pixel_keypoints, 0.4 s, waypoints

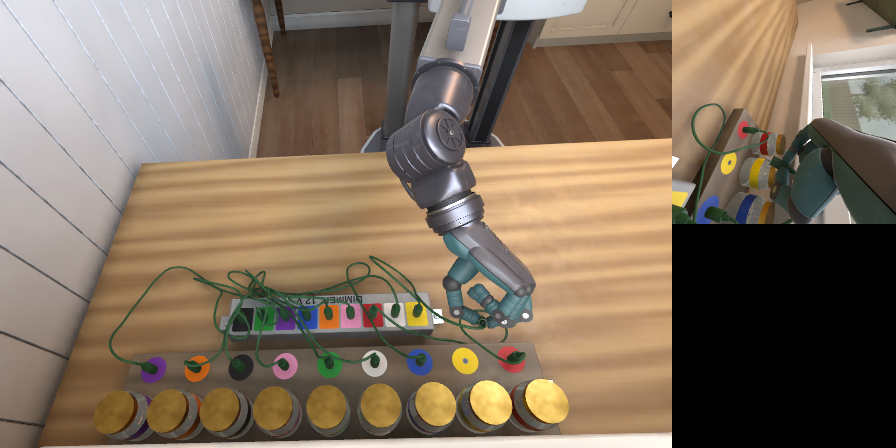R 175 129 453, -17 96 23, 92 24 -30, 0, tips 18 37 104, 19 57 104, 7 33 70, -8 28 64, -17 31 56. Base. Camera 582, -5 -56 -83

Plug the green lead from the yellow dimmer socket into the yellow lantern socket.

R657562574629694546645698551t501510492i502492496m500500500r500500498l500500501 B500500500
